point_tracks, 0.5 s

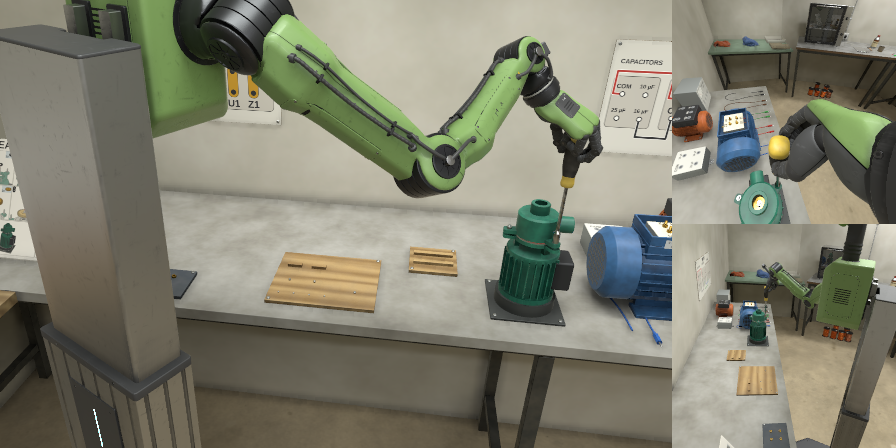R 455 -140 1127, 24 61 76, 75 37 -54, 26, tips 14 25 124, 24 65 126, 6 65 125, -10 43 56. Base. Camera 767, 2 -89 -46
0: (577.3, 101.9, 1.036)
1: (561.6, 146.1, 1.139)
2: (584.8, 153.4, 1.114)
3: (0.014, 0.025, 0.124)
4: (0.024, 0.065, 0.126)
5: (0.006, 0.065, 0.125)
6: (-0.010, 0.043, 0.056)
base: (0.000, 0.000, 0.000)

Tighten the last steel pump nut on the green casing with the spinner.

0: (572.8, 106.7, 1.033)
1: (565.3, 147.1, 1.136)
2: (580.8, 152.2, 1.119)
3: (0.018, 0.040, 0.121)
4: (0.023, 0.055, 0.123)
5: (0.006, 0.060, 0.124)
